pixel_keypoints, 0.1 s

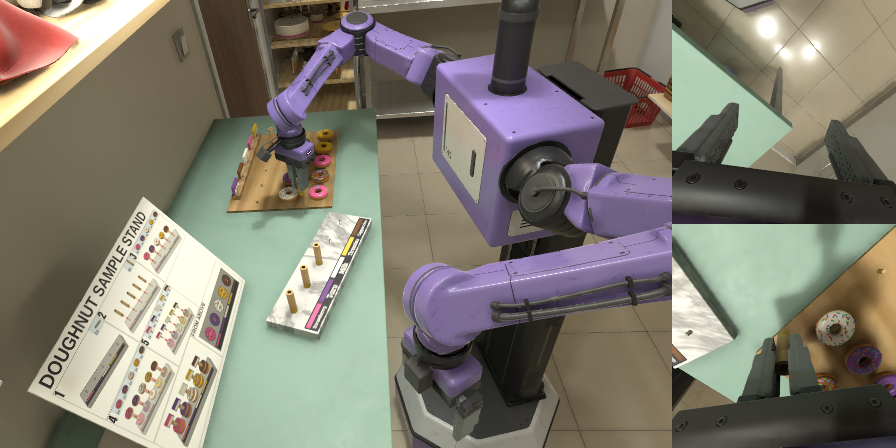R -94 -107 1190, 9 75 66, -80 -33 49, 15. L 141 243 634, 10 75 65, 50 52 -69, 94. Base. Camera 780, -10 -75 -65

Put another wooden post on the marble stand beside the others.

R467399452479461458469458451 L604684500 B500500500
